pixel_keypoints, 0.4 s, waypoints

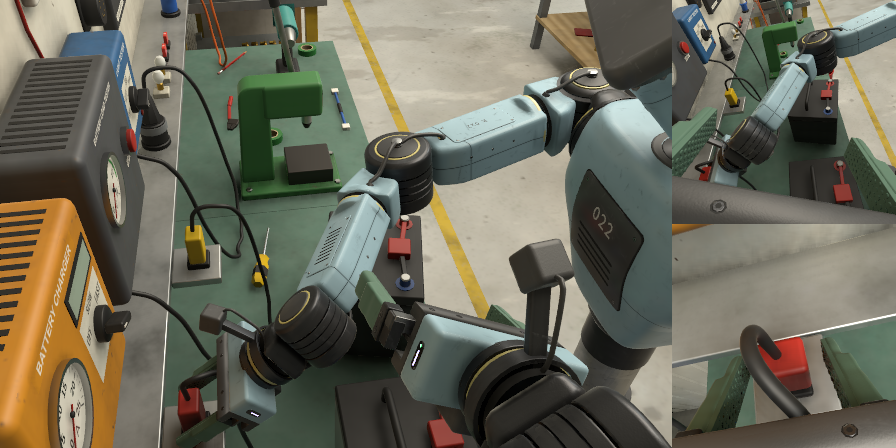R -180 231 733, -75 56 34, -16 -66 74, 62. L 80 66 485, -21 -28 94, 92 27 28, 110. Camera 920, 0 -74 -67

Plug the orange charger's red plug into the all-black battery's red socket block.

R419713505349829504351740503 L664739499
